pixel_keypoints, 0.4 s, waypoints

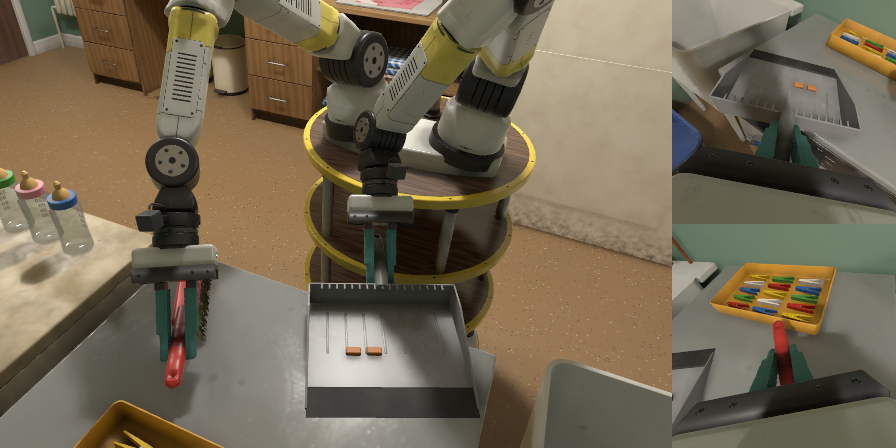R -218 176 693, 7 99 -14, -99 5 -13, 22. L 76 95 863, -1 99 -15, -100 -2 -4, 22. Camera 1475, 4 -80 -60

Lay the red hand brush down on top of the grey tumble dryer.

R341558500368685504317690499 L542479500523581499563581500
